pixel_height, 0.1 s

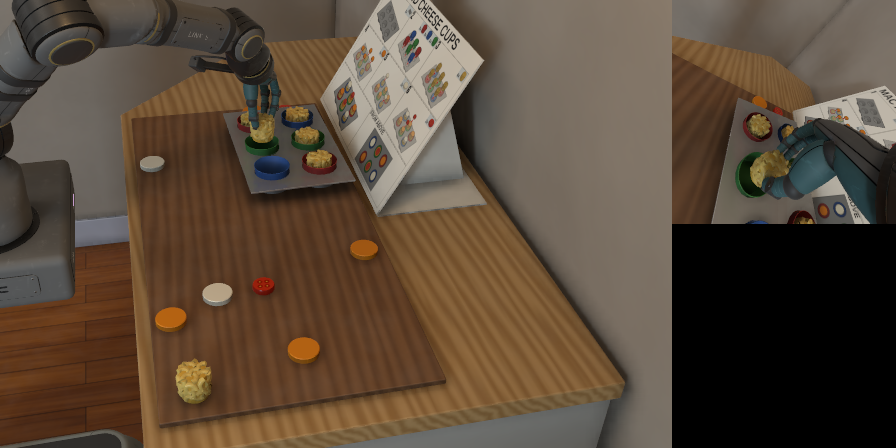R -108 690 1305, 0 100 -1, 34 1 94, 35, tips 12 14 105, 18 62 105, 3 62 105. Base. Camera 788, 2 57 82, 100 -3 0

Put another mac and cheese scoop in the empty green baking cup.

R261116096500500500485t500507499i500495499m500497499 B500500500
